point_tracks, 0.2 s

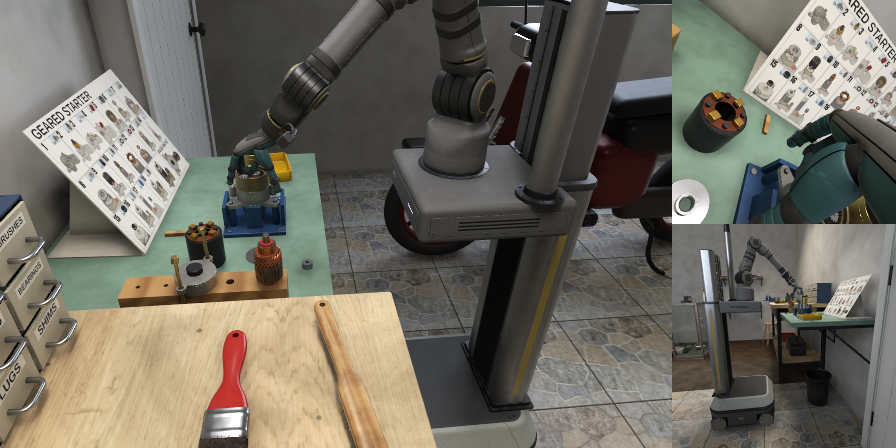R -156 -75 897, -1 85 53, -96 -15 24, 59, tips 13 -9 104, 13 89 104, 5 37 62. Base. Camera 1379, 0 -85 -53
0: (246.6, 122.0, 0.834)
1: (272.0, 185.9, 0.888)
2: (233.4, 180.3, 0.906)
3: (0.013, -0.009, 0.104)
4: (0.013, 0.089, 0.104)
5: (0.005, 0.037, 0.062)
base: (0.000, 0.000, 0.000)

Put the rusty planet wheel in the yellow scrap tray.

0: (243.2, 101.6, 0.870)
1: (267.6, 164.6, 0.922)
2: (232.2, 158.7, 0.946)
3: (0.013, -0.010, 0.104)
4: (0.013, 0.088, 0.104)
